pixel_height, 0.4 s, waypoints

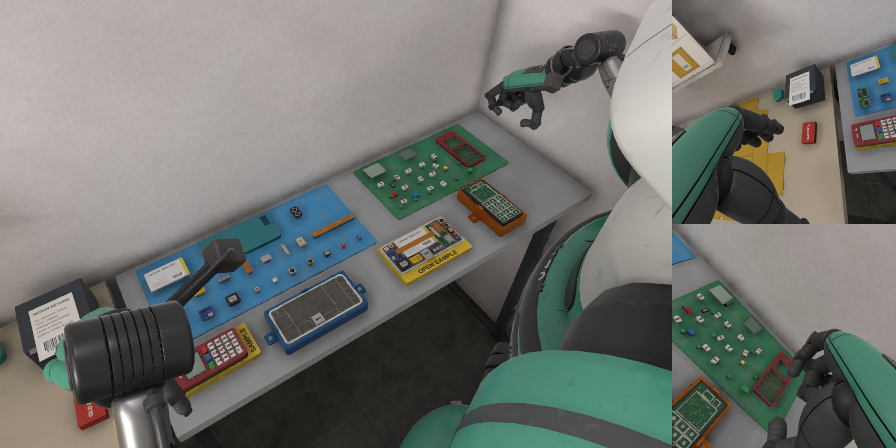R 332 613 800, 0 100 1, -70 -1 71, 27, tips 16 18 106, 16 75 108, 6 44 75, -10 40 66, -22 39 60. L -218 473 211, 0 100 0, 83 0 -56, 96, tips 15 12 123, 21 -106 124, 4 -106 125, -12 -107 122, -28 -104 102. Base. Camera 812, -3 75 66, 100 3 0

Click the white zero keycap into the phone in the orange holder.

R484140146499435500483t501512500i502488500m500500500r500500500l500500500 L141373340 B500500500
